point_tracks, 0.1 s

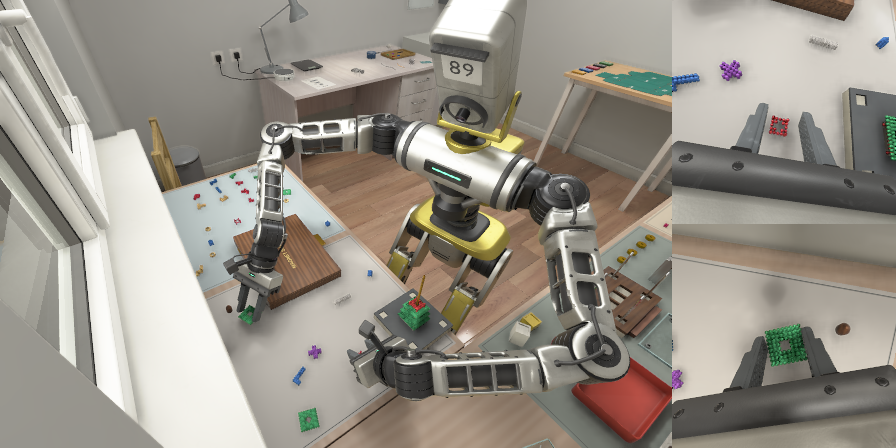R -216 217 829, -28 93 22, -84 -35 40, 41. L 56 284 756, -36 13 92, 86 -34 38, 37. Base. Camera 759, 0 -75 -66
0: (259.2, 266.8, 0.803)
1: (257.3, 316.4, 0.817)
2: (238.9, 305.0, 0.842)
10: (386.3, 362.0, 0.645)
11: (370.2, 342.6, 0.767)
12: (349.0, 354.9, 0.745)
base: (0.000, 0.000, 0.000)

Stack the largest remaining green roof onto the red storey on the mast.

0: (263.7, 252.9, 0.777)
1: (264.3, 304.0, 0.791)
2: (245.6, 296.3, 0.808)
10: (386.4, 362.0, 0.645)
11: (370.3, 342.6, 0.767)
12: (349.1, 354.8, 0.745)
